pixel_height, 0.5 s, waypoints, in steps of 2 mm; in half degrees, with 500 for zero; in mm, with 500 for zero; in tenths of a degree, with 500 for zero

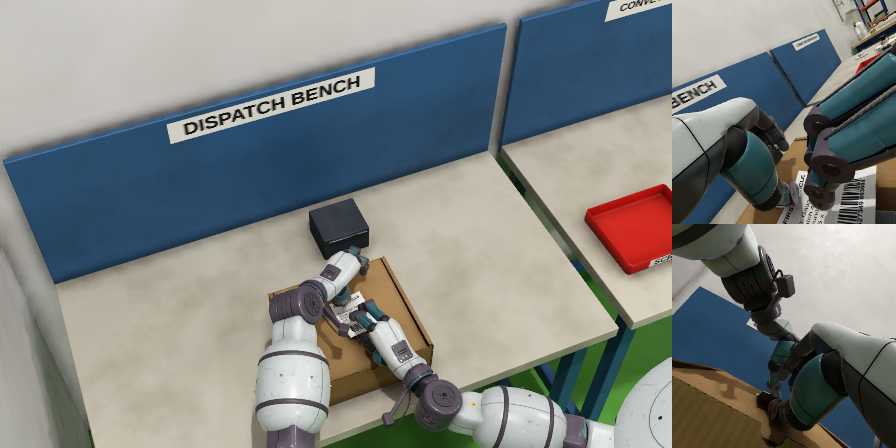R 29 1612 1096, -47 49 73, -23 -87 44, 29, tips 23 31 153, 30 81 154, 6 81 155. L 12 1611 1208, 22 89 40, -42 46 -79, 50, tips 21 -23 153, 30 -93 155, 6 -93 155. Base. Camera 2610, -1 76 65, 100 2 0

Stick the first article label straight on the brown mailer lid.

R362329498500500500497t497503502i500500500m500500500 L351286494501500500518t496517501i500499500 B500500500
